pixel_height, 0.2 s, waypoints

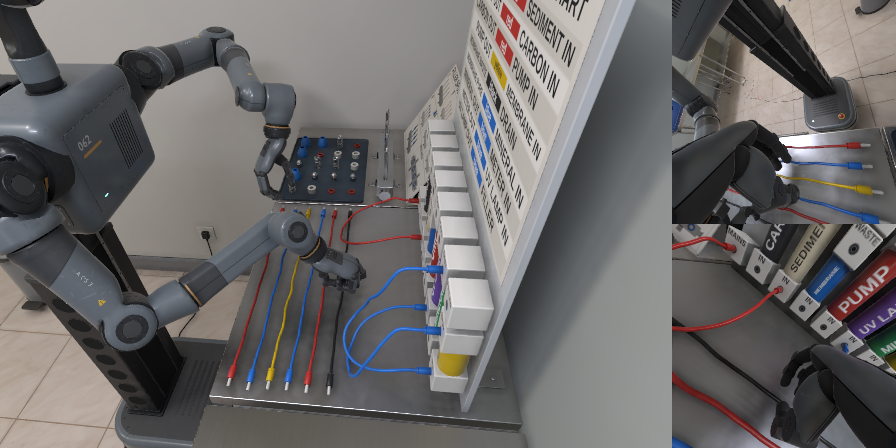R -9 773 639, -1 100 -1, 100 1 -8, 10, tips 18 28 108, 26 65 109, 6 44 75, -13 40 67. L -156 636 858, 42 91 -5, 78 -33 54, 29, tips 17 -24 124, 26 -70 125, 6 -70 125, -15 -70 121. Base. Camera 791, -2 67 74, 100 3 0

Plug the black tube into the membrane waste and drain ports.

R342288004500500500501i500500500m500500500r500500499 L283186154t500500500i500500500m500500500r500501500 B500500500
